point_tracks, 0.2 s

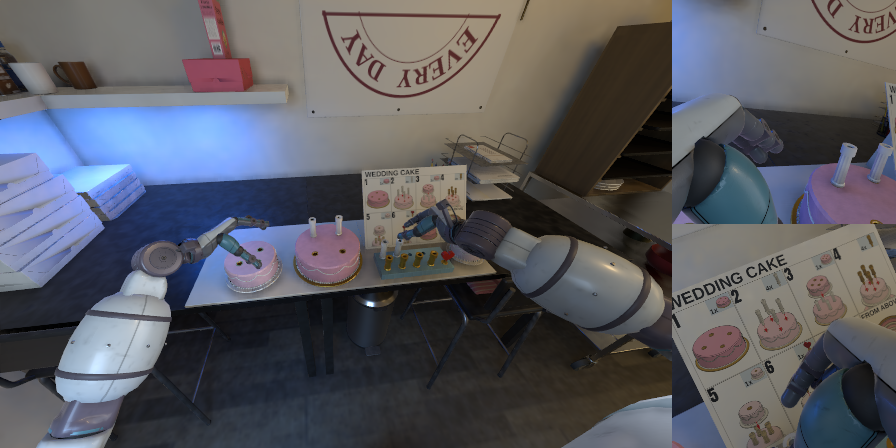R 225 17 718, -63 32 71, 52 -51 68, 26, tips 21 25 153, 22 90 154, 8 54 93. L -236 58 694, 75 36 56, 5 81 -59, 119, tips 21 14 152, 30 -130 154, 6 -130 154. Base. Head -18 37. Camera 1474, 0 -79 -61
0: (441.4, 215.7, 0.633)
1: (403.0, 232.4, 0.702)
2: (407.4, 224.7, 0.734)
3: (0.021, 0.025, 0.153)
4: (0.022, 0.090, 0.154)
5: (0.008, 0.054, 0.093)
10: (218.7, 228.5, 0.627)
11: (255.4, 262.3, 0.653)
12: (262.0, 223.7, 0.735)
13: (0.021, 0.014, 0.152)
14: (0.030, -0.130, 0.154)
15: (0.006, -0.130, 0.154)
base: (0.000, 0.000, 0.000)
head: (-0.321, 0.652)

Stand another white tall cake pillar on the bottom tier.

0: (447.0, 222.5, 0.649)
1: (409.0, 238.2, 0.718)
2: (413.1, 230.4, 0.750)
5: (0.008, 0.054, 0.092)
10: (218.8, 228.6, 0.627)
11: (255.5, 262.4, 0.653)
12: (262.1, 223.9, 0.735)
13: (0.021, 0.013, 0.152)
head: (-0.320, 0.652)
